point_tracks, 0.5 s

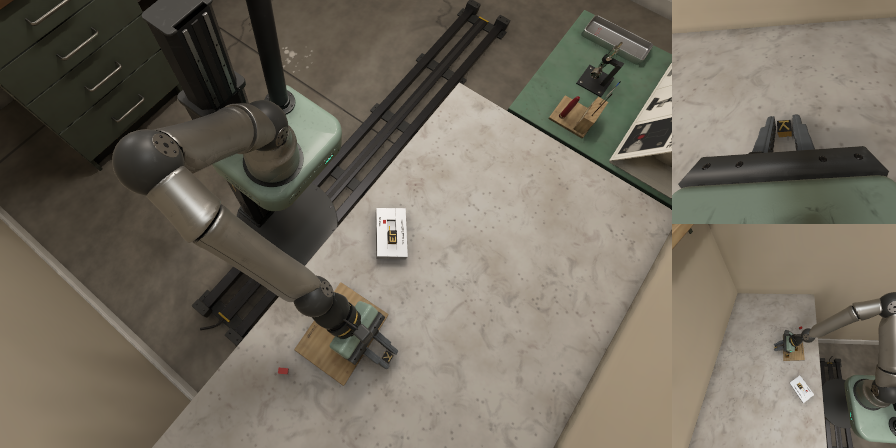R 106 276 856, 67 63 40, -56 77 -29, 24. Camera 1790, 0 -35 -94
0: (348.4, 324.4, 0.808)
1: (391.4, 346.0, 0.862)
2: (380.3, 364.3, 0.849)

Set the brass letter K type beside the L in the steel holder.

0: (349.8, 320.3, 0.799)
1: (389.6, 348.1, 0.849)
2: (384.4, 356.4, 0.843)
